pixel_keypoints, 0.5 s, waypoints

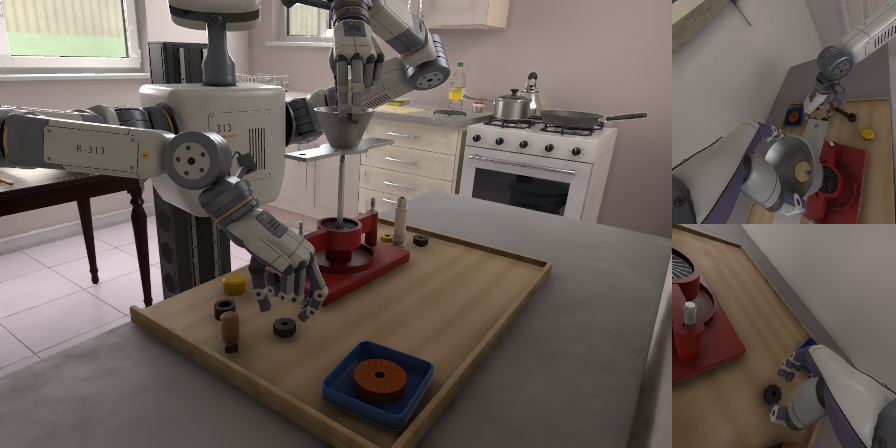R -68 110 643, -4 94 35, 98 11 -19, 41, tips 15 19 124, 23 75 126, 6 74 125, -10 40 66, -21 39 60. L 13 -184 763, -3 94 34, -13 -34 93, 89, tips 14 3 124, 24 -102 125, 7 -99 125, -10 -43 56, -22 -41 51. Base. Camera 1210, 3 -94 -34

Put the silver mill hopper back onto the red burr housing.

R450495501427614502472624501t501500500i500500500m500501500r500500500l500500500 L508293539502396527510415549t501475501i499514503m500511500r500500500l500500500
